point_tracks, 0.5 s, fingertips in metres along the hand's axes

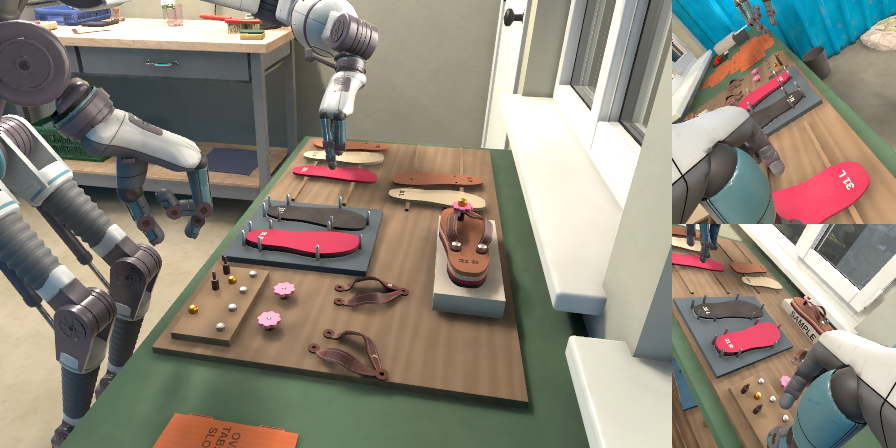R -212 5 690, -1 88 47, 95 -15 28, 12, tips 22 35 153, 23 81 155, 8 55 93. L -1 -150 1134, 1 89 45, 16 -45 88, 37, tips 21 -18 153, 22 -98 154, 9 -54 93. Base. Camera 464, 0 -88 -47
0: (158.7, 139.1, 0.634)
1: (160.0, 229.0, 0.686)
2: (185.2, 225.4, 0.695)
3 thumb: (0.022, 0.035, 0.153)
4 index: (0.023, 0.081, 0.155)
5 middle: (0.008, 0.055, 0.093)
10: (334.1, 97.0, 1.079)
11: (336.6, 148.6, 1.159)
12: (332.2, 157.5, 1.108)
13 thumb: (0.021, -0.018, 0.153)
14 index: (0.022, -0.098, 0.154)
15 middle: (0.009, -0.054, 0.093)
base: (0.000, 0.000, 0.000)

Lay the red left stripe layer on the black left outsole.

0: (159.0, 139.5, 0.633)
1: (160.0, 229.4, 0.685)
2: (185.4, 225.8, 0.694)
3 thumb: (0.022, 0.035, 0.154)
10: (335.1, 102.9, 1.088)
11: (337.3, 153.5, 1.169)
12: (333.0, 162.8, 1.118)
15 middle: (0.009, -0.054, 0.092)
